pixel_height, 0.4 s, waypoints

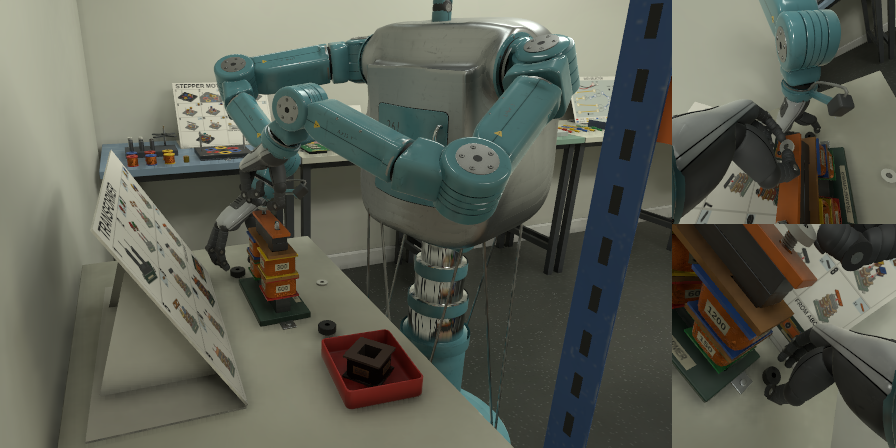R -189 416 935, 0 100 0, -81 0 -58, 42, tips 15 18 124, 21 75 125, 4 75 126. L -126 290 874, 1 100 2, 81 0 -58, 8, tips 17 -30 107, 18 -62 108, 6 -44 67. Base. Camera 451, 1 34 94, 100 -2 0

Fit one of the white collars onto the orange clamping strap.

R237259036500500500499t500500500i500500500m500500500 L263211158514501489497t500499499i500504498m500500500 B500500500
